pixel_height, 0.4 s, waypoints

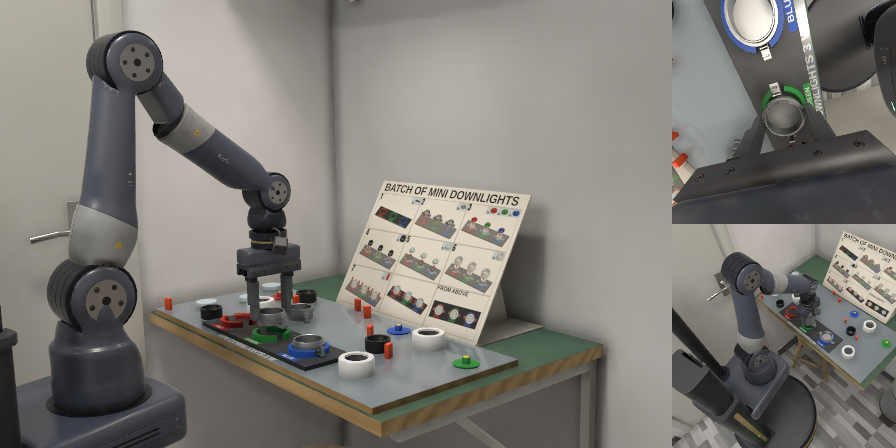R -131 385 1408, 0 100 -1, -80 -1 -60, 57. Base. Camera 453, 0 16 99, 100 3 0

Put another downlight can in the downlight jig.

R270319052500500500490 B500500500
